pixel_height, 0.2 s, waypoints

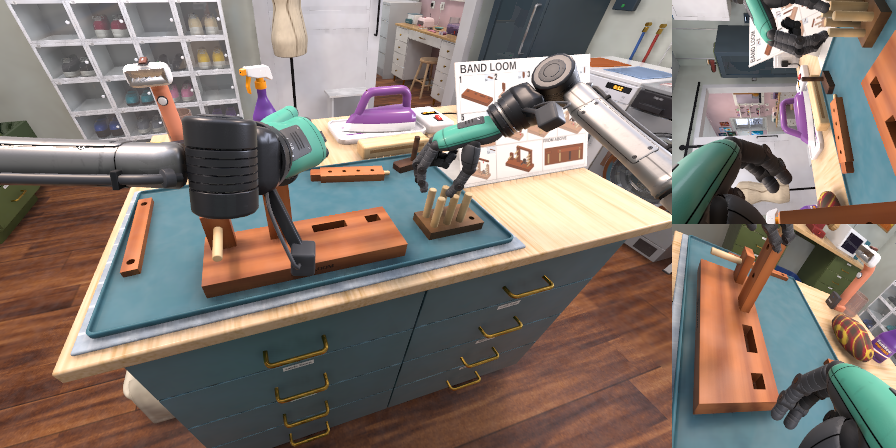R 191 298 458, -11 99 -5, -94 -9 32, 32, tips 15 23 125, 24 70 125, 7 70 126, -10 40 66, -22 39 60. L -74 219 386, -40 60 69, -76 19 -62, 61, tips 15 -9 124, 23 -84 125, 6 -85 126, -10 -40 64, -22 -40 57. Base. Head -4 33. Camera 416, 1 65 76, 100 -1 0

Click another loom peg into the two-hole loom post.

R444187116498501496500t500500500i500500500m500500501r500501499l500500500 L282158207491481485501t500500500i500500500m500500500r500500501l500500502 B500500500
